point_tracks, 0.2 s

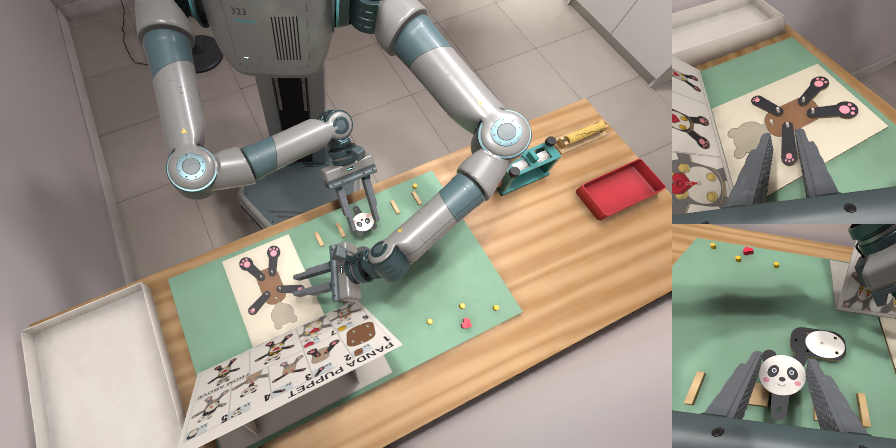R 73 -8 1019, 30 88 37, -91 38 -17, 56. L -89 151 954, -77 29 57, -6 -92 39, 30. Base. Camera 1005, 1 -39 -92
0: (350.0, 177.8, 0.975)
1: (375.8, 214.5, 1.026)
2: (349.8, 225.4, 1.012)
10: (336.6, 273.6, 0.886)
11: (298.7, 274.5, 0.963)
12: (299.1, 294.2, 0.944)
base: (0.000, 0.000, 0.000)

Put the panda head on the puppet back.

0: (333.9, 191.5, 0.944)
1: (359.7, 229.4, 0.993)
2: (336.1, 239.4, 0.982)
10: (363.2, 269.2, 0.877)
11: (321.7, 275.8, 0.949)
12: (325.6, 295.4, 0.930)
